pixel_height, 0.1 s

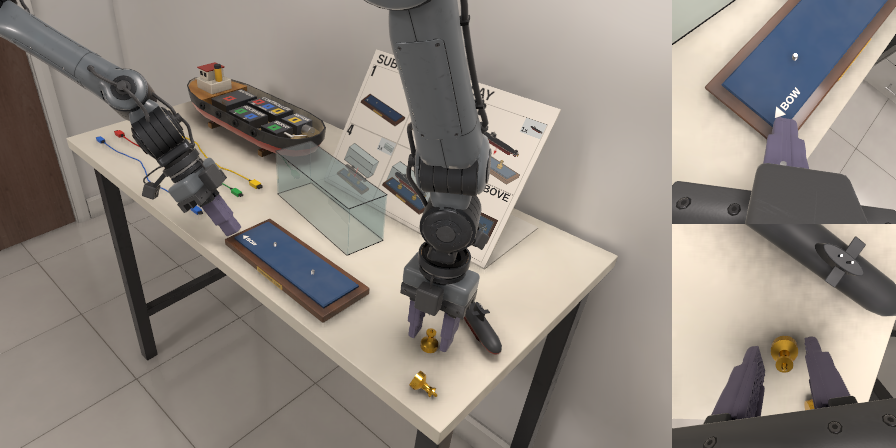R 155 608 595, 0 100 0, 84 0 -54, 40. L -180 593 839, 55 82 -17, -30 0 -96, 0. Base. Camera 636, 1 57 82, 100 -2 0

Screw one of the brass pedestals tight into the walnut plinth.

R429337018500500500500 L230231033500500500500 B500500500
